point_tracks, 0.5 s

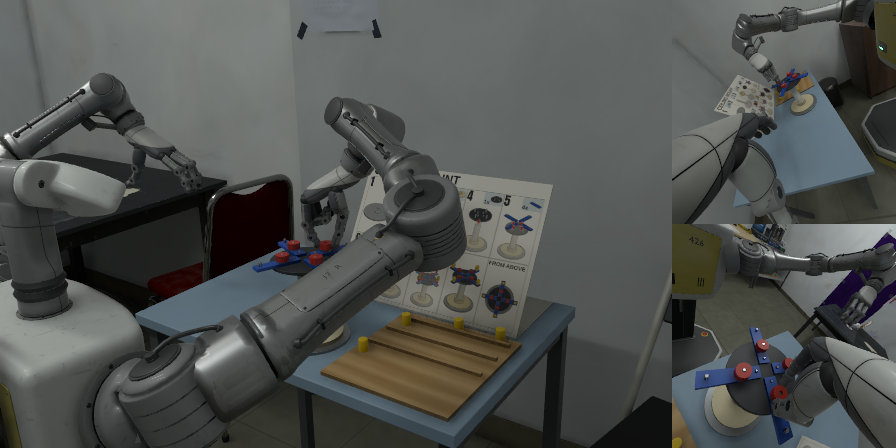R -19 31 1267, 6 95 30, -96 -2 28, 8, tips 16 33 134, 17 68 135, 7 48 71, -11 45 62. L -393 -72 1482, 5 95 31, -92 -7 37, 104, tips 6 35 118, 25 -136 118, 7 -137 118, -12 -138 114. Base. Camera 611, -5 -95 -31
0: (320.4, 177.7, 1.231)
1: (331.9, 239.4, 1.263)
2: (317.8, 238.9, 1.271)
3: (0.016, 0.033, 0.134)
4: (0.017, 0.068, 0.135)
5: (0.007, 0.048, 0.071)
6: (-0.011, 0.045, 0.062)
10: (150.6, 137.2, 1.445)
11: (135.1, 189.2, 1.505)
12: (181.1, 192.3, 1.459)
13: (0.006, 0.035, 0.118)
14: (0.025, -0.136, 0.118)
15: (0.007, -0.137, 0.118)
16: (-0.012, -0.138, 0.114)
base: (0.000, 0.000, 0.000)

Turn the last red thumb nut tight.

0: (320.8, 177.8, 1.229)
1: (325.6, 240.8, 1.257)
2: (323.5, 237.5, 1.276)
3: (0.017, 0.050, 0.129)
4: (0.019, 0.051, 0.130)
5: (0.007, 0.049, 0.067)
6: (-0.011, 0.047, 0.060)
10: (150.5, 137.3, 1.445)
11: (134.9, 189.2, 1.505)
12: (181.0, 192.4, 1.459)
13: (0.006, 0.035, 0.117)
